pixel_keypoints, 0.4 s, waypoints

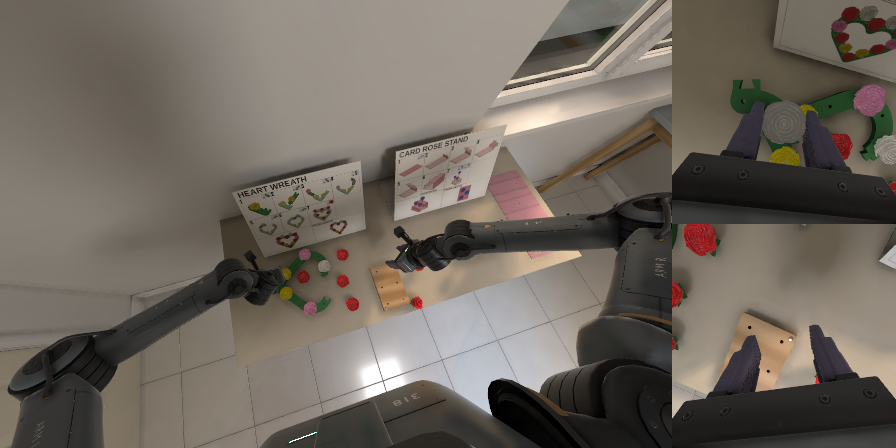R 207 114 798, -23 17 96, 64 -72 28, 57. L -220 174 795, -12 5 99, 93 -33 13, 44. Base. Camera 892, 0 -36 -93

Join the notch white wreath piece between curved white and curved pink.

R577545500 L444605478461591476446589489 B500500500
